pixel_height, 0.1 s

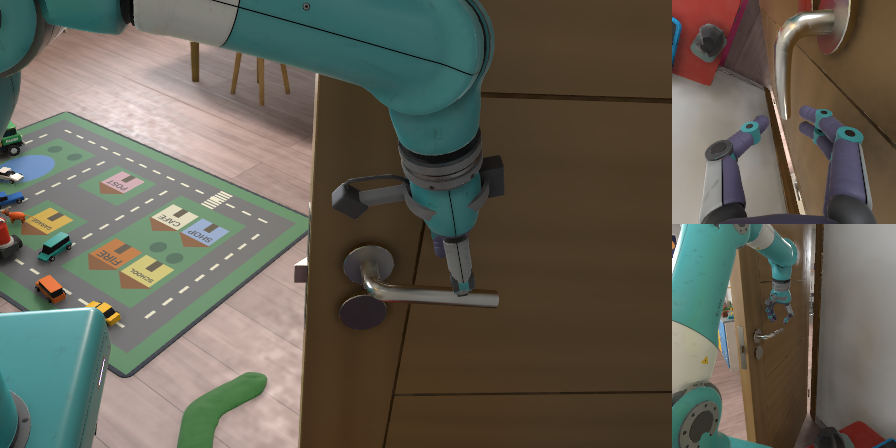R 130 344 432, 28 93 22, -6 -21 98, 30, tips 0 -23 122, 10 22 123, -10 22 123. Camera 789, 4 58 81, 100 -6 0

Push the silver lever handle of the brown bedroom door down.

R464278421499500500501t500500500i500500500m500500500
